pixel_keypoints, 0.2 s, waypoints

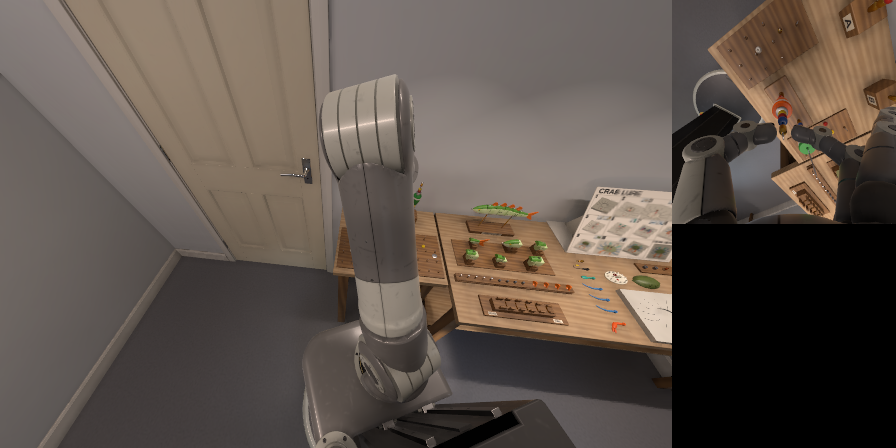R 188 18 852, 2 62 79, 67 -59 45, 17, tips 0 -21 158, 30 122 159, 0 19 160, -30 117 163. Camera 871, 0 -64 -77

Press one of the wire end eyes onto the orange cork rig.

R553474501546509504550502498t500500500i500503497m500500501r500507493
